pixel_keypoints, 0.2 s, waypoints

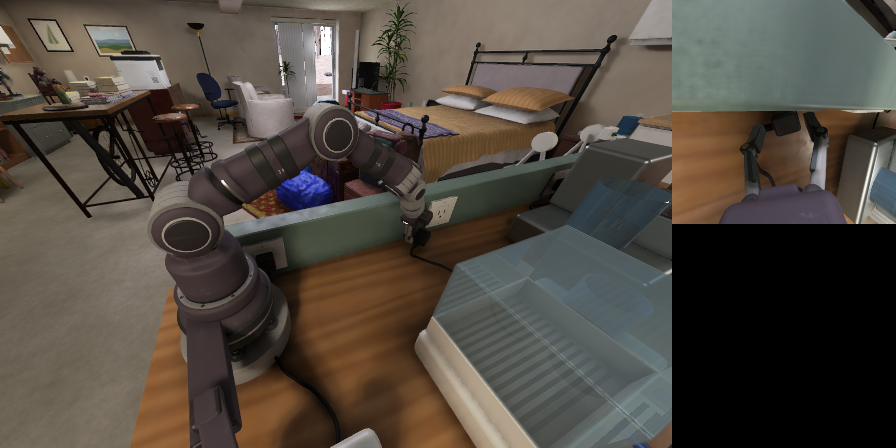R 197 11 552, 36 39 85, 58 -81 13, 50. Camera 401, 0 -80 -60

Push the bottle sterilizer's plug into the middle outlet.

R577476542572526534586493536
